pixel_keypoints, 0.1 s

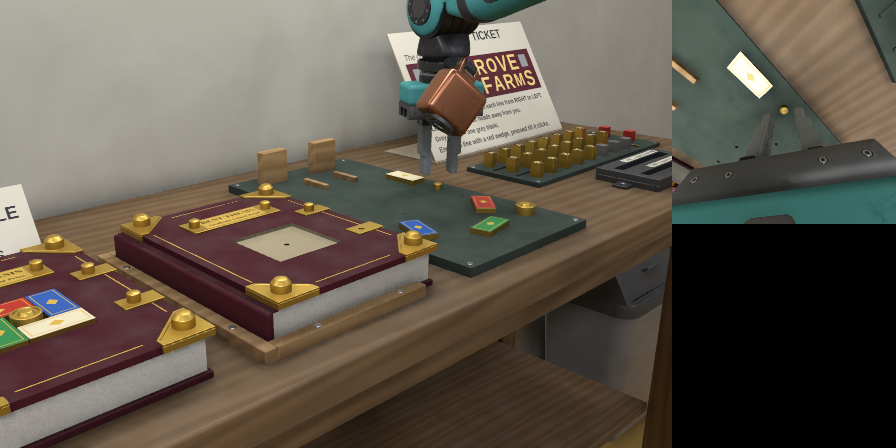R 150 -86 1101, 1 95 32, 97 -8 22, 30. Base. Camera 315, -1 -95 -32

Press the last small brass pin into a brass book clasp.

R604289500585412501617409501 B500500500
